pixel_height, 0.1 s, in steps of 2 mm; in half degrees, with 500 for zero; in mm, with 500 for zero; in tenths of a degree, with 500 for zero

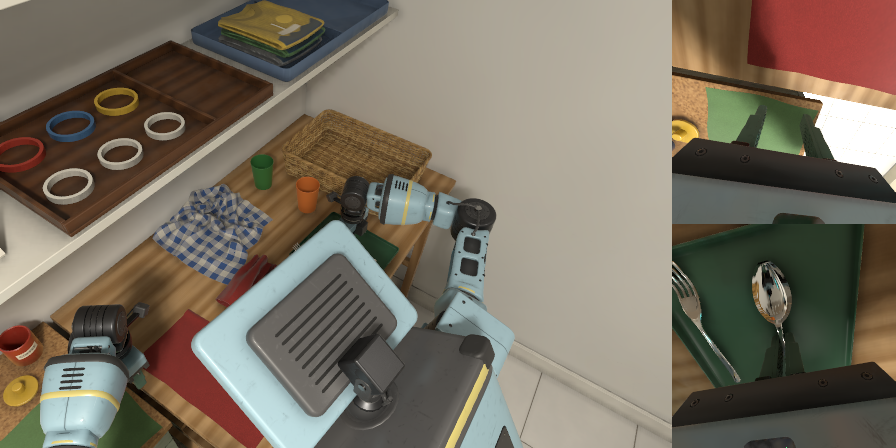R 110 1042 867, 0 100 0, 55 0 83, 6. L -366 953 408, -1 100 0, 83 0 -56, 48. Base. Camera 1867, 5 74 67, 100 -7 0

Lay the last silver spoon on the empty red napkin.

R348237427500500500494 L129374457 B500500500
